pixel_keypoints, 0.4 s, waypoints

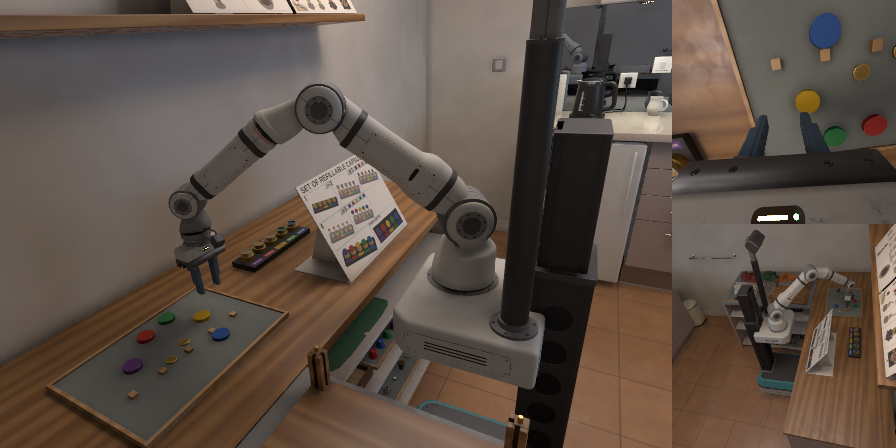R -319 151 1058, 8 91 41, -57 38 -73, 39. Base. Camera 625, -8 -91 -40

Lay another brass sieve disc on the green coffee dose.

R331574393355633400333654395 B500500500
